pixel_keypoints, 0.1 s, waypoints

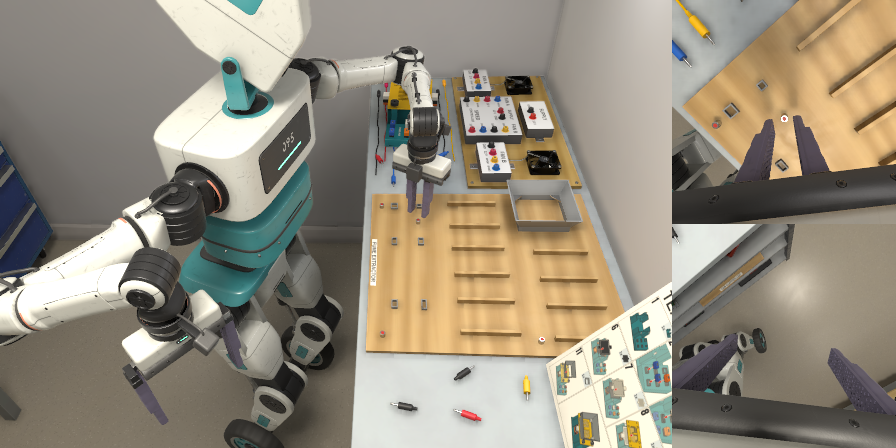R -215 253 860, 6 72 69, -74 50 -45, 128. L 206 -37 1372, 6 72 69, 83 36 -44, 27. Base. Camera 993, -6 -72 -69

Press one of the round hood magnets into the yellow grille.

R345674500402696500323786499 L583427509589487508573478508 B500500500
